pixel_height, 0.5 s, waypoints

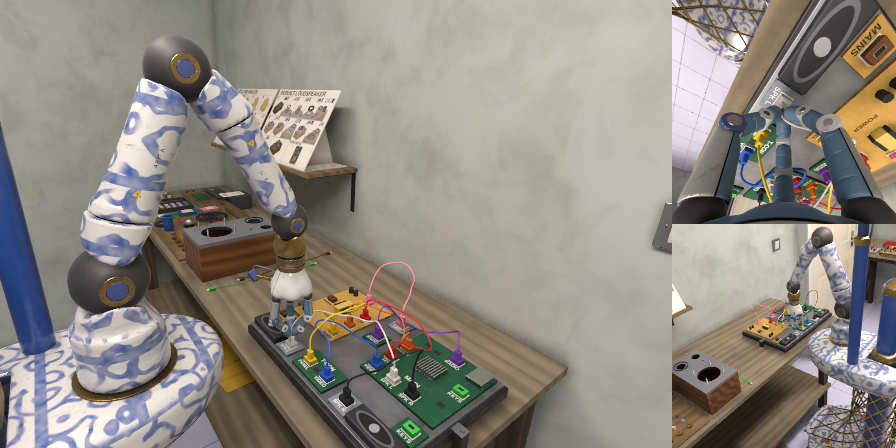R -85 494 718, 0 100 0, 75 -1 66, 3, tips 0 -12 146, 8 4 146, -7 3 146. Base. Camera 588, 1 33 95, 100 -2 0

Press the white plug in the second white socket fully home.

R291332080500500500497t500501500i495499498m502500500 B500500500
